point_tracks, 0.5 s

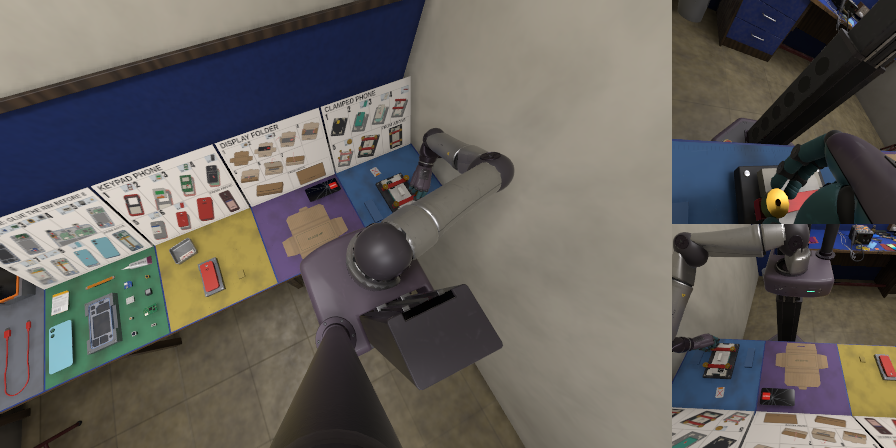R 360 -134 989, -1 39 92, -19 90 -39, 24, tips 15 27 124, 24 66 125, 6 66 124, -10 43 56, -22 42 51. Base. Camera 933, 0 -36 -93
0: (427.1, 176.7, 0.878)
1: (416.8, 188.4, 0.997)
2: (416.3, 196.8, 0.980)
3: (0.015, 0.027, 0.124)
4: (0.024, 0.066, 0.125)
5: (0.006, 0.066, 0.124)
6: (-0.010, 0.043, 0.056)
7: (-0.022, 0.042, 0.051)
base: (0.000, 0.000, 0.000)

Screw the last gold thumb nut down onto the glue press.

0: (425.5, 177.4, 0.878)
1: (409.8, 190.3, 0.994)
2: (422.5, 195.6, 0.982)
3: (0.015, 0.020, 0.124)
4: (0.024, 0.074, 0.126)
5: (0.006, 0.073, 0.125)
6: (-0.010, 0.040, 0.064)
7: (-0.021, 0.040, 0.056)
base: (0.000, 0.000, -0.001)
